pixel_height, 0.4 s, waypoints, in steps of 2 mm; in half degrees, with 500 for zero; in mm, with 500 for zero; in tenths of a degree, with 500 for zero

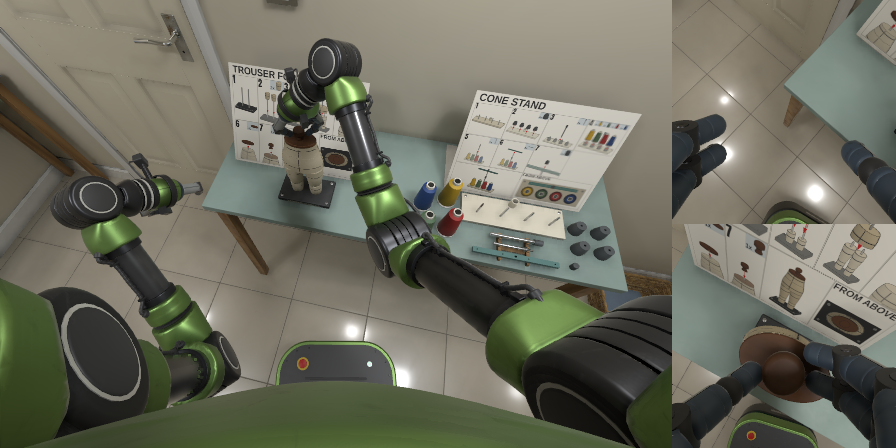R -92 557 547, -11 94 34, 93 -2 36, 29, tips 0 -24 145, 12 22 146, -12 22 146. L -375 604 377, -21 87 45, 91 0 42, 82, tips 0 50 145, 12 -49 146, -12 -49 147. Base. Camera 1595, 0 89 46, 100 0 0

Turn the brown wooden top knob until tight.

R297129520499491502478t500509497i500493498m500492498 L175198495500500500501t500500500i500500500m500500500 B500500500
